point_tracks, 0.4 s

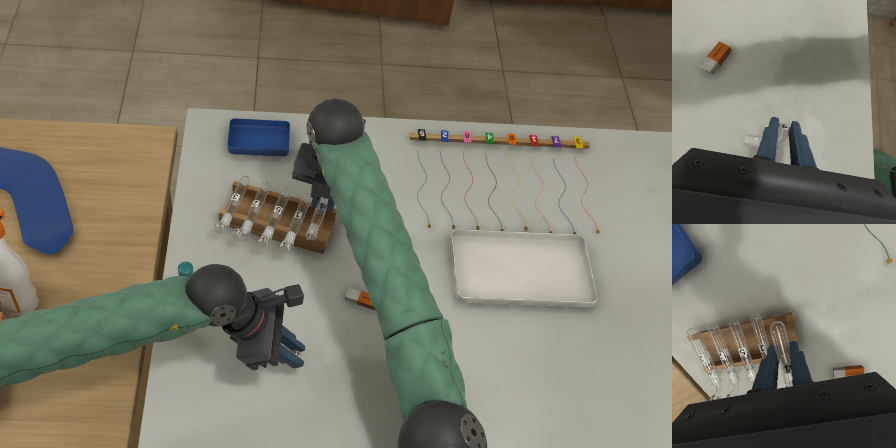R -21 -39 1494, -10 53 84, 95 29 -7, 17. L -64 207 1358, 51 51 69, -6 82 -56, 16. Camera 1254, 7 -61 -79
0: (329.2, 160.2, 1.393)
1: (312.8, 197.9, 1.495)
2: (332.8, 203.9, 1.493)
10: (250.7, 320.7, 1.275)
11: (293.5, 363.7, 1.348)
12: (295.4, 342.9, 1.368)

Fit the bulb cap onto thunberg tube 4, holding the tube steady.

0: (348.9, 179.7, 1.317)
1: (322.2, 204.6, 1.423)
2: (333.3, 209.1, 1.426)
10: (245.1, 323.8, 1.249)
11: (297.0, 358.4, 1.323)
12: (299.4, 346.0, 1.332)
